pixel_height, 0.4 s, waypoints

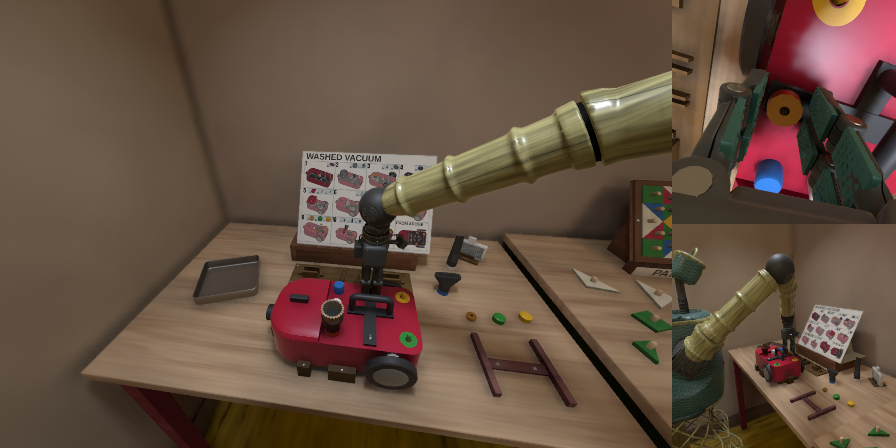R 94 472 468, 0 100 1, -10 1 -99, 38. Base. Camera 625, 0 52 85, 100 0 0

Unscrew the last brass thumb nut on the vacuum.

R370282153500500500479 B500500500
